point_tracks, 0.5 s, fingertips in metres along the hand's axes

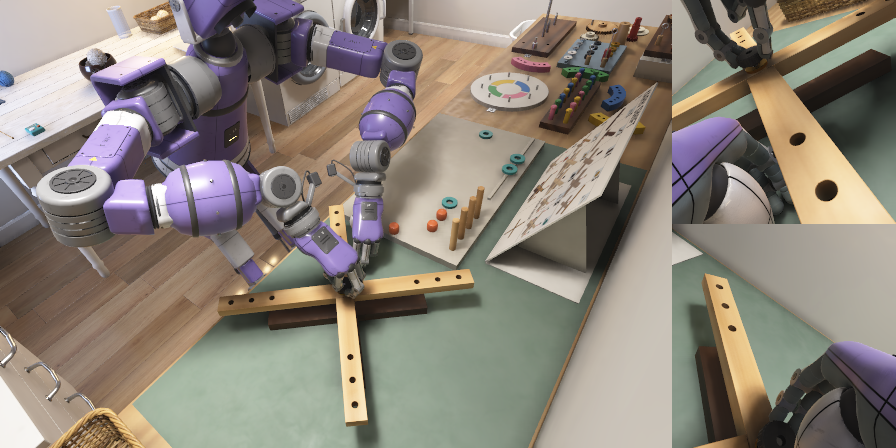R 13 110 789, 11 71 70, 76 39 -52, 25, tips 14 27 124, 24 67 125, 6 67 125, -10 43 56. L 49 68 952, -7 72 69, -5 -70 72, 20, tips 15 -29 124, 24 -64 125, 6 -65 125, -10 -40 66. Base. Camera 736, -10 -71 -70
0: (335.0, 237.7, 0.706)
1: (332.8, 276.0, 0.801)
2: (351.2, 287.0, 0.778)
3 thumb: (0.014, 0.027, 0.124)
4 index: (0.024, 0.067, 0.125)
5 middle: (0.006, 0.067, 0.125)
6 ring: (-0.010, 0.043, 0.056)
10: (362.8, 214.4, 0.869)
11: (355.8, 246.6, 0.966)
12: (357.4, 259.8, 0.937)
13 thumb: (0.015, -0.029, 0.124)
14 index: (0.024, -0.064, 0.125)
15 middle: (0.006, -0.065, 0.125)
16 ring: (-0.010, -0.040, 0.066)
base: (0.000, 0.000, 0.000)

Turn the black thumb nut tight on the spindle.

0: (335.8, 238.8, 0.707)
1: (344.2, 276.5, 0.800)
2: (340.7, 289.3, 0.779)
3 thumb: (0.019, 0.051, 0.116)
4 index: (0.021, 0.054, 0.122)
5 middle: (0.006, 0.055, 0.121)
6 ring: (-0.010, 0.042, 0.056)
10: (363.0, 214.5, 0.868)
11: (356.0, 246.6, 0.966)
12: (357.5, 260.0, 0.937)
14 index: (0.023, -0.064, 0.125)
15 middle: (0.006, -0.064, 0.125)
